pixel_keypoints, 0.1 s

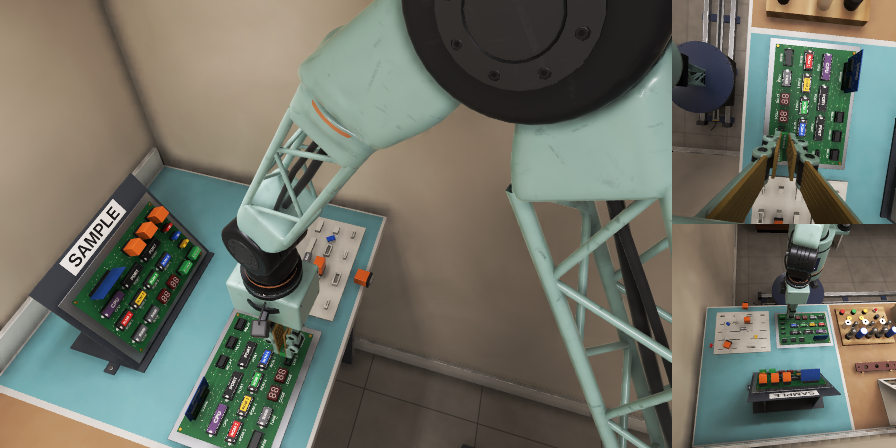R -95 223 903, 0 63 78, -94 -28 22, 11. Camera 907, -1 -64 -77

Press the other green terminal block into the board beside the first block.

R446637505458686505446680503
